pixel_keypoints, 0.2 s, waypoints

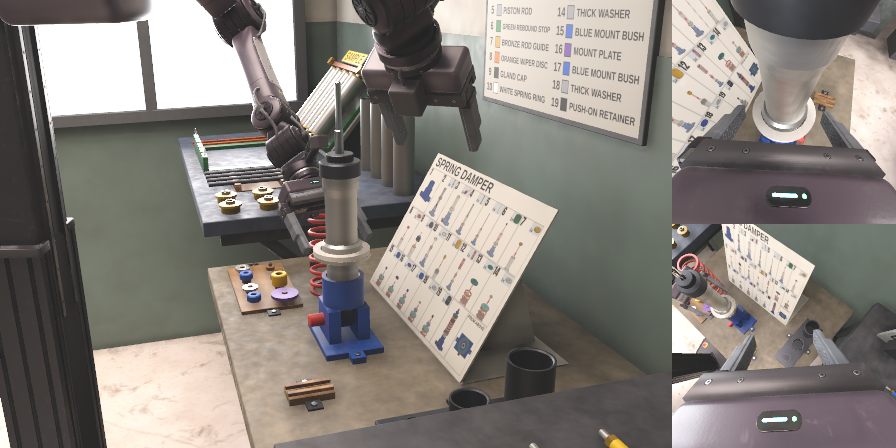R 120 -105 833, 31 59 74, 87 13 -47, 83. L 0 25 1183, 42 79 -45, -86 18 -47, 110. Base. Camera 575, -3 -95 -31

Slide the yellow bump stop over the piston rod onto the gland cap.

R575251501559362501639371501 L460428525453516527518496525
